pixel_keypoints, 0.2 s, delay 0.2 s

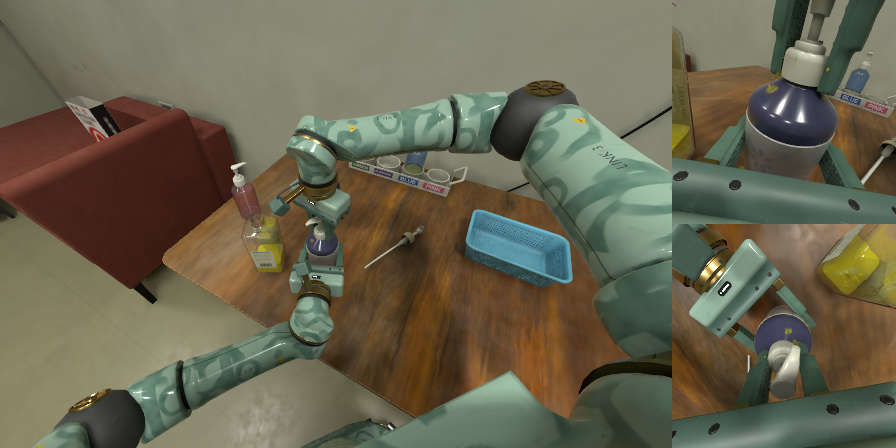R -31 15 539, 0 65 76, -81 -44 38, 29. L -31 58 599, 9 -65 76, 100 7 -6, 72. Base. Head -20 48. Camera 556, 0 -67 -74

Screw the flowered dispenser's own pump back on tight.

R481448500485521489485500506 L479595504503535505469531503 B500500500 E501500
